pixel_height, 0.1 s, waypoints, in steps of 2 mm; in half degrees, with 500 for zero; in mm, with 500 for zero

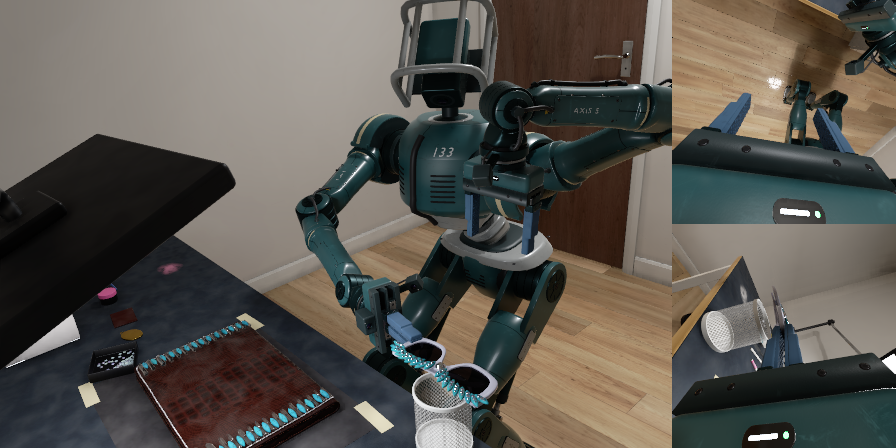R 65 481 705, 39 -7 -92, -4 -100 6, 4. L 220 371 805, -2 100 6, -67 -6 74, 88. Camera 1372, -4 37 93, 99 11 0

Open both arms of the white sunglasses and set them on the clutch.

R408290482519504486496 L487233502523471508442
